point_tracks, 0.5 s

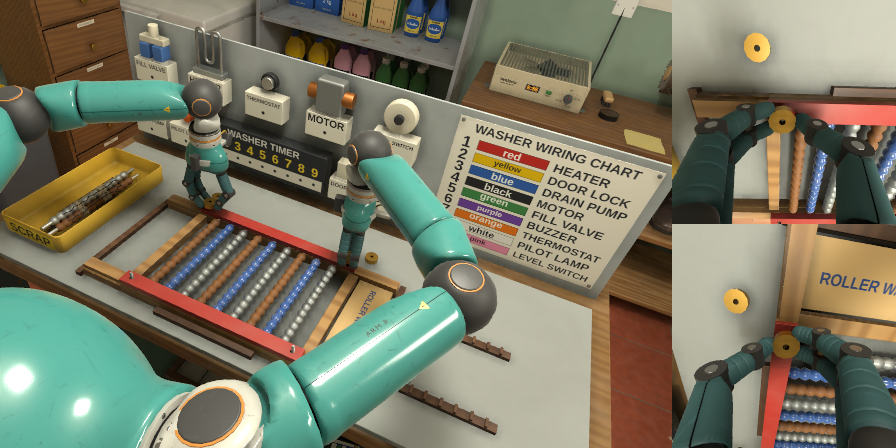R 29 60 942, -11 77 63, -22 60 -77, 18, tips 0 -17 145, 12 16 146, -12 18 146. L -266 -48 1020, -10 76 64, 90 35 -27, 19, tips 0 19 145, 12 -17 146, -12 -17 146. Base. Camera 710, 11 -76 -64
0: (358.8, 205.5, 0.866)
1: (351.7, 247.7, 0.956)
2: (347.9, 260.1, 0.927)
3: (0.000, -0.017, 0.145)
4: (0.012, 0.016, 0.146)
5: (-0.012, 0.018, 0.146)
10: (205.7, 152.0, 0.943)
11: (217.2, 203.3, 1.015)
12: (202.1, 197.2, 1.026)
13: (0.000, 0.019, 0.145)
14: (0.012, -0.017, 0.146)
15: (-0.012, -0.017, 0.146)
base: (0.000, 0.000, 0.000)

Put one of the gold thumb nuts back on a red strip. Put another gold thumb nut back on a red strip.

0: (359.2, 206.2, 0.864)
1: (356.2, 254.4, 0.942)
2: (344.7, 254.7, 0.938)
3: (0.000, -0.006, 0.140)
4: (0.012, 0.007, 0.143)
5: (-0.012, 0.009, 0.143)
10: (205.1, 151.6, 0.944)
11: (207.5, 203.4, 1.012)
12: (210.6, 196.7, 1.030)
13: (0.000, 0.007, 0.140)
14: (0.012, -0.010, 0.144)
15: (-0.012, -0.008, 0.143)
